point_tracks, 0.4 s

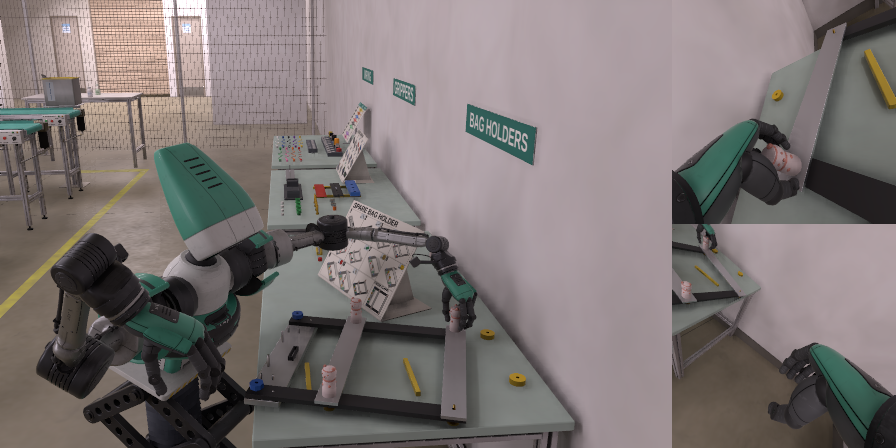R -215 225 841, 1 95 30, 99 -5 15, 45, tips 15 17 124, 21 76 125, 4 76 125, -13 77 122, -28 79 109. L 334 273 1674, -1 95 30, -57 -26 78, 43, tips 14 -17 124, 24 -75 125, 6 -76 125, -10 -41 61, -22 -40 55. Base. Camera 821, 0 -95 -30
0: (175.0, 305.3, 0.805)
1: (158.9, 385.2, 0.836)
2: (205.9, 380.9, 0.846)
3: (0.015, 0.017, 0.124)
4: (0.021, 0.076, 0.125)
5: (0.004, 0.076, 0.125)
6: (-0.013, 0.077, 0.122)
7: (-0.028, 0.079, 0.109)
10: (457.5, 280.9, 1.637)
11: (446.3, 316.3, 1.698)
12: (462.7, 324.9, 1.649)
13: (0.014, -0.017, 0.124)
14: (0.024, -0.075, 0.125)
15: (0.006, -0.076, 0.125)
16: (-0.010, -0.041, 0.061)
17: (-0.022, -0.040, 0.055)
base: (0.000, 0.000, 0.000)

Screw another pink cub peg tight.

0: (175.2, 305.9, 0.805)
1: (158.8, 385.9, 0.836)
2: (206.1, 381.6, 0.846)
4: (0.021, 0.077, 0.125)
6: (-0.013, 0.076, 0.122)
10: (457.4, 280.8, 1.637)
11: (443.1, 319.4, 1.679)
12: (466.2, 321.6, 1.667)
16: (-0.010, -0.041, 0.065)
17: (-0.022, -0.040, 0.058)
